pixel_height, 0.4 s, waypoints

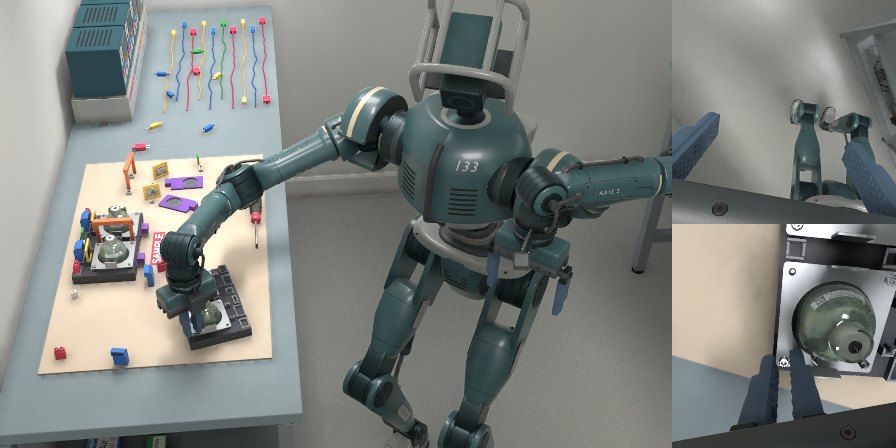R -302 1286 1311, 0 100 0, 79 0 62, 12. L 308 1015 1116, 0 100 0, -80 0 60, 110. Base. Camera 1339, 0 61 79, 100 1 0

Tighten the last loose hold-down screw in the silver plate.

R191327053500405500500 L523291324 B500500500
